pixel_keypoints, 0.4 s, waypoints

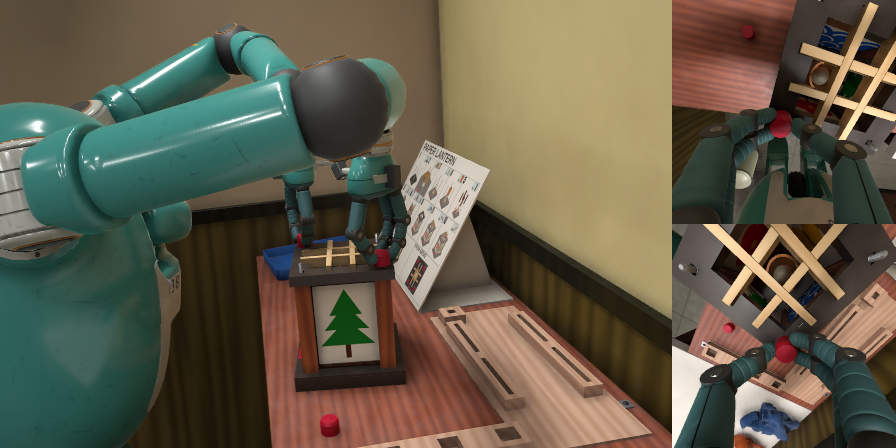R 63 41 928, 8 96 27, 71 -25 66, 14, tips 0 -16 145, 12 14 145, -12 17 146. L -51 19 1043, 9 96 28, 22 26 -94, 14, tips 0 14 145, 12 -16 146, -12 -17 146. Base. Camera 506, -9 -96 -27

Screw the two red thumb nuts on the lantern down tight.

R537420502535539516549538487t500521490i500486494m500484494 L459410499462518507470513490t500483492i500515495m500514495 B500500500
